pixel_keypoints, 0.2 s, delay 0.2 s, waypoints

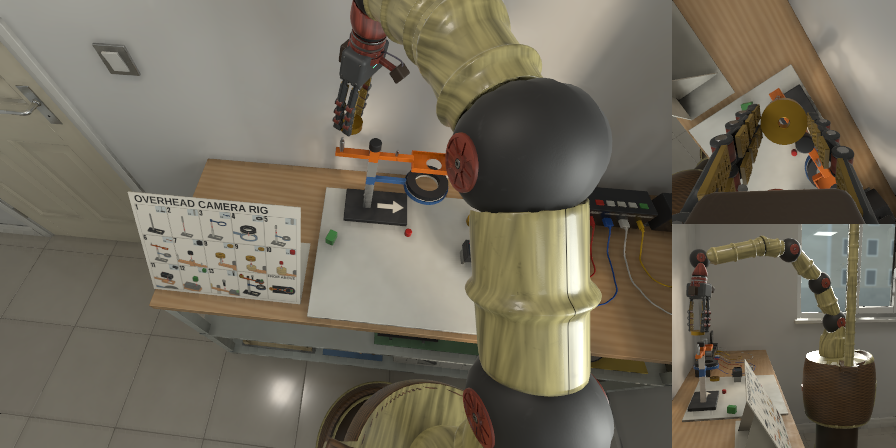R 36 -248 765, -11 45 89, 58 -70 42, 54. Camera 1729, 0 -51 -86

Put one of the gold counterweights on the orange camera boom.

R515290535498362534514341527
